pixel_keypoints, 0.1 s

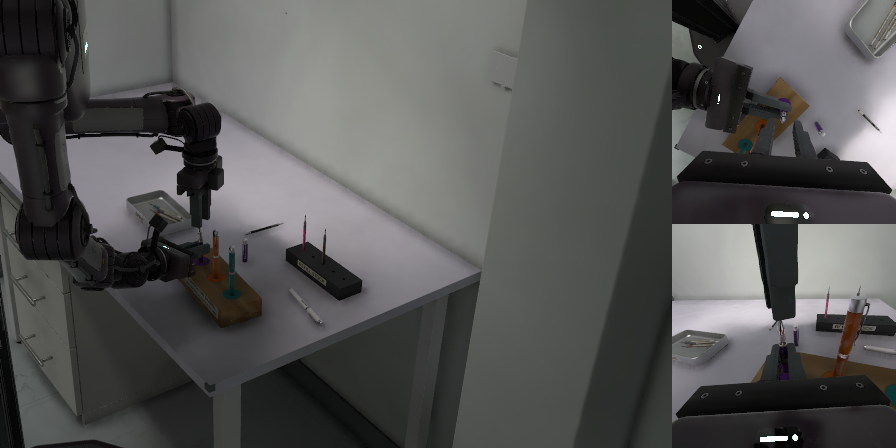R -279 49 1784, 55 -18 82, 82 32 -48, 9. L -274 -14 1751, -7 87 50, 32 -45 83, 25. Base. Camera 998, 6 -87 -48

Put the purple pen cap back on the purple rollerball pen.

R324553500362531499368536501 L370398497371468500369485500 B500500500
